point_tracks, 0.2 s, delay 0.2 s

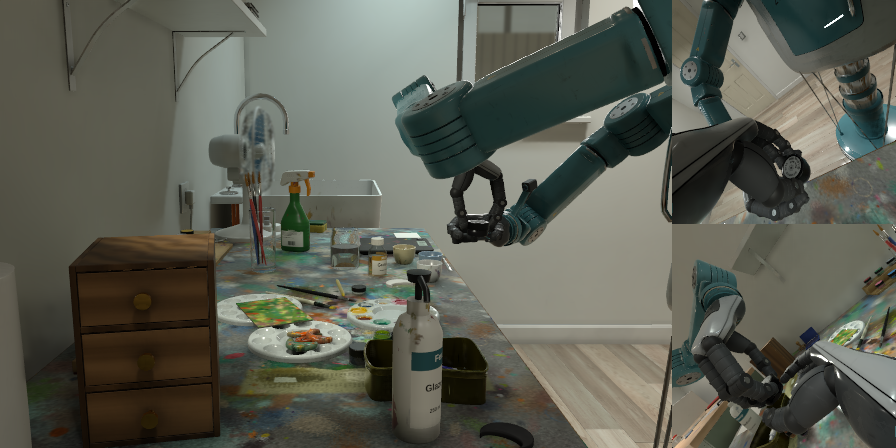R 239 19 1029, -16 19 -97, -99 -2 16, 26, tips 15 18 124, 15 76 125, 7 43 74. L 238 -5 1024, -1 99 15, -97 2 -22, 26, tips 16 -24 124, 27 -67 125, 7 -63 124. Camera 1122, 0 -99 -17
0: (471.2, 221.1, 1.146)
1: (489.4, 234.6, 1.026)
2: (461.5, 234.0, 1.033)
3: (0.015, 0.018, 0.124)
4: (0.015, 0.076, 0.125)
5: (0.007, 0.043, 0.074)
10: (479.1, 148.4, 1.006)
11: (463.3, 220.2, 1.019)
12: (488.6, 219.6, 1.029)
13: (0.016, -0.024, 0.124)
14: (0.027, -0.067, 0.125)
15: (0.007, -0.063, 0.124)

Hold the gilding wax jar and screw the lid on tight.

0: (474.6, 228.8, 1.145)
1: (489.6, 247.5, 1.027)
2: (460.6, 247.0, 1.037)
3: (0.015, 0.017, 0.124)
4: (0.015, 0.077, 0.125)
5: (0.007, 0.044, 0.074)
10: (475.7, 161.7, 0.999)
11: (466.7, 233.7, 1.018)
12: (481.1, 231.2, 1.032)
13: (0.023, -0.065, 0.107)
14: (0.020, -0.039, 0.113)
15: (0.006, -0.052, 0.120)
